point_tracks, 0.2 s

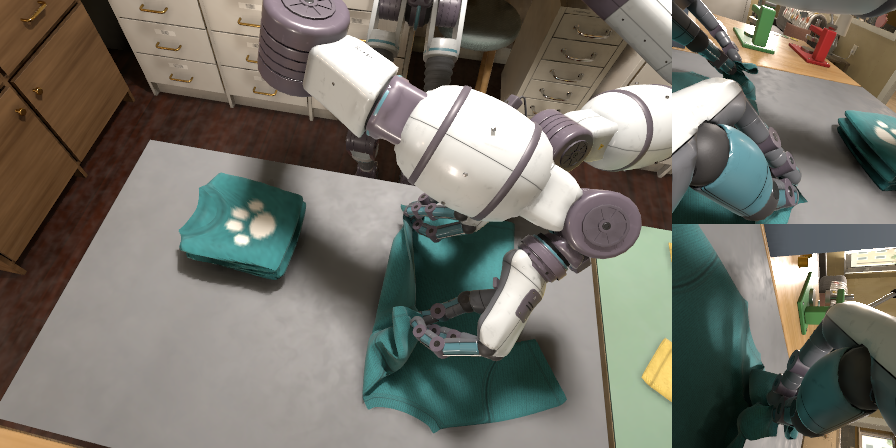R 136 146 612, -75 18 64, -22 84 -50, 0, tips 20 51 153, 31 63 155, 5 64 154. L 143 -21 742, -78 16 61, 27 -79 55, 0, tips 19 -45 154, 30 -60 154, 6 -63 153. Base. Camera 694, 0 -50 -87
0: (511.2, 319.5, 0.536)
1: (428.8, 315.9, 0.617)
2: (427.3, 329.0, 0.607)
3: (0.020, 0.051, 0.153)
4: (0.031, 0.063, 0.155)
5: (0.005, 0.064, 0.154)
10: (482.6, 198.1, 0.669)
11: (416.5, 207.0, 0.748)
12: (414.7, 215.7, 0.737)
13: (0.019, -0.045, 0.154)
14: (0.030, -0.060, 0.154)
15: (0.006, -0.063, 0.153)
base: (0.000, 0.000, 0.000)

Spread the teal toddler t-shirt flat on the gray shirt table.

0: (515.6, 327.2, 0.555)
1: (432.8, 321.4, 0.632)
2: (431.5, 334.2, 0.622)
3: (0.026, 0.086, 0.137)
4: (0.028, 0.038, 0.143)
5: (0.006, 0.053, 0.149)
10: (485.8, 205.3, 0.683)
11: (418.2, 210.4, 0.755)
12: (416.5, 219.1, 0.744)
13: (0.026, -0.083, 0.137)
14: (0.028, -0.038, 0.144)
15: (0.007, -0.054, 0.149)
